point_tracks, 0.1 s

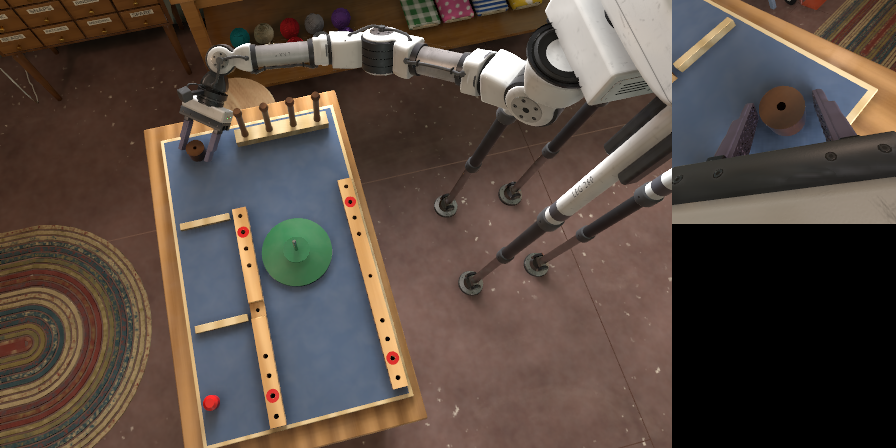R -339 -178 1151, -36 88 31, -90 -42 14, 62. Base. Camera 1062, 0 -32 -95
0: (208.7, 102.2, 1.114)
1: (209.5, 156.4, 1.146)
2: (180.6, 143.0, 1.157)
base: (0.000, 0.000, 0.000)

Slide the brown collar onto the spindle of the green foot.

0: (208.7, 102.1, 1.114)
1: (202.4, 153.0, 1.148)
2: (187.6, 146.2, 1.154)
